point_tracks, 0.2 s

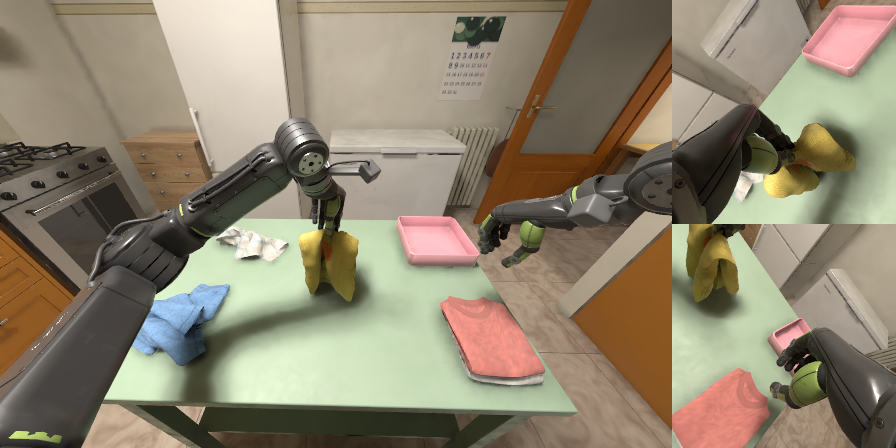R 303 56 421, 0 81 59, -42 -53 73, 24, tips 15 27 124, 21 66 126, 4 67 126, -13 67 121, -28 69 109. L -9 12 509, -4 87 50, -33 46 -83, 0, tips 14 -39 125, 21 -51 126, 5 -50 125, -13 -48 122, -28 -49 109. Base. Camera 1306, 0 -81 -58
0: (528.8, 196.7, 0.350)
1: (508.1, 260.5, 0.405)
2: (485.8, 245.6, 0.437)
3: (0.015, 0.027, 0.124)
4: (0.021, 0.066, 0.126)
5: (0.004, 0.067, 0.126)
6: (-0.013, 0.067, 0.121)
7: (-0.028, 0.069, 0.109)
10: (332.7, 177.3, 0.449)
11: (329.5, 230.6, 0.501)
12: (332.5, 226.4, 0.517)
13: (0.014, -0.039, 0.125)
14: (0.021, -0.051, 0.126)
15: (0.005, -0.050, 0.125)
16: (-0.013, -0.048, 0.122)
17: (-0.028, -0.049, 0.109)
base: (0.000, 0.000, 0.000)

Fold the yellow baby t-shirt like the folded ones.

0: (529.0, 196.8, 0.350)
1: (508.3, 260.6, 0.404)
2: (485.8, 245.6, 0.437)
3: (0.015, 0.027, 0.125)
4: (0.022, 0.066, 0.125)
5: (0.004, 0.067, 0.125)
10: (334.1, 170.0, 0.443)
11: (329.6, 224.5, 0.495)
12: (333.7, 220.7, 0.510)
13: (0.021, -0.081, 0.100)
14: (0.018, -0.025, 0.113)
15: (0.005, -0.040, 0.120)
16: (-0.013, -0.047, 0.122)
17: (-0.027, -0.049, 0.109)
